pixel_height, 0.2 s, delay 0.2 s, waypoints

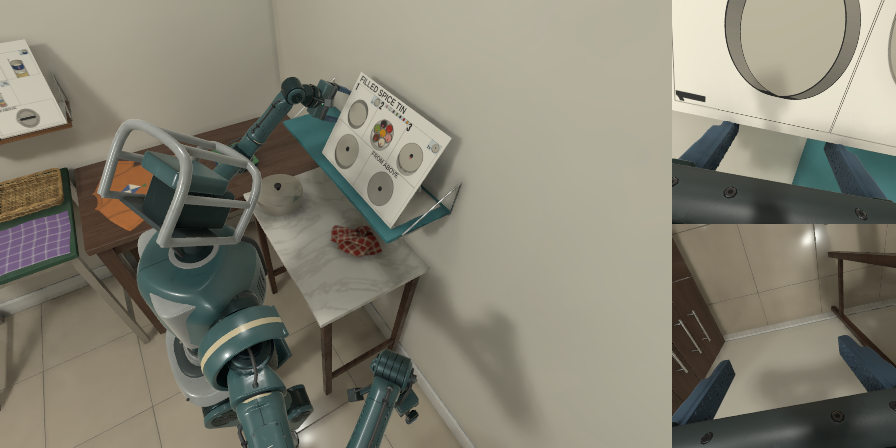R 142 880 265, 14 99 9, -51 0 86, 110. L 32 631 1109, 74 50 45, -43 87 -25, 90. Base. Camera 1084, 1 74 67, 100 -1 0

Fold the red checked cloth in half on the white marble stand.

R396378191514516497448 L332102469500500500500 B500500500
